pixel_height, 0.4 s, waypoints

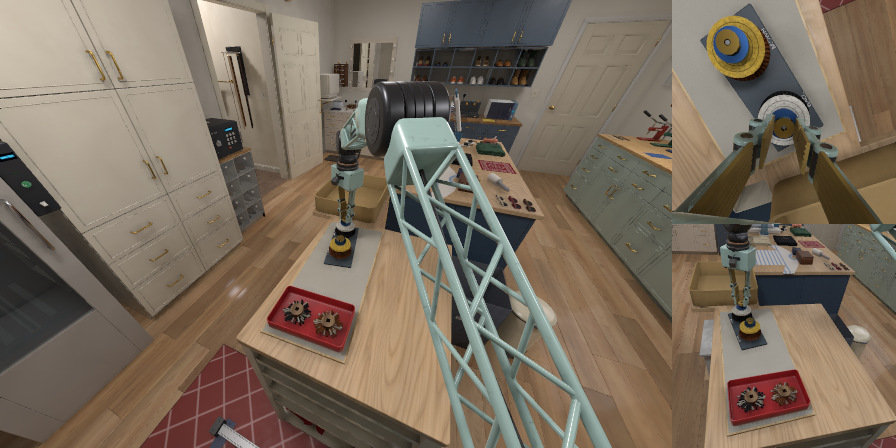R 46 588 873, 0 100 0, -62 0 78, 31. Camera 719, 0 59 81, 100 0 0

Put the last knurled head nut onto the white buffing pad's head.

R345215130500577500489
